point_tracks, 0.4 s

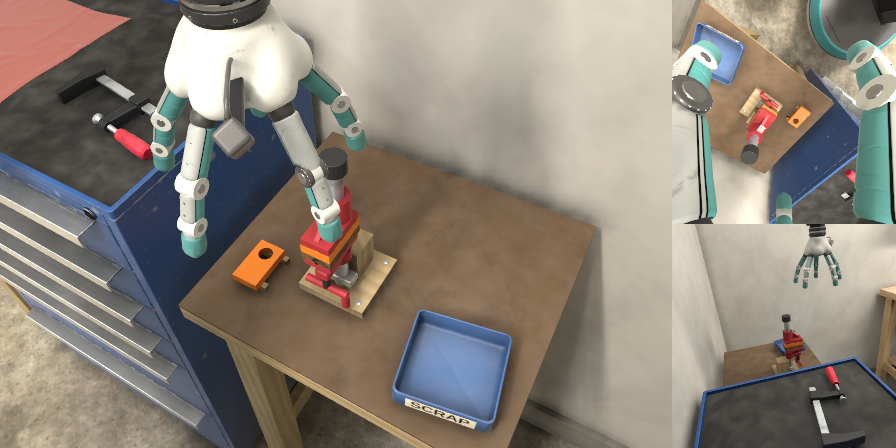R -65 -48 492, 5 65 76, -67 -55 51, 158, tips 0 -90 147, 85 -28 147, 53 73 147, -53 73 147, -85 -28 147. Base. Camera 1504, -5 -65 -76
0: (234.1, 44.5, 0.401)
1: (327.9, 224.4, 0.447)
2: (202.9, 120.8, 0.537)
3: (0.000, -0.090, 0.147)
4: (0.085, -0.028, 0.147)
5: (0.053, 0.073, 0.147)
6: (-0.053, 0.073, 0.147)
7: (-0.085, -0.028, 0.147)
base: (0.000, 0.000, 0.000)

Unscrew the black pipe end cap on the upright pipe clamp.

0: (244.5, 91.3, 0.432)
1: (331.1, 255.0, 0.478)
2: (212.4, 152.2, 0.568)
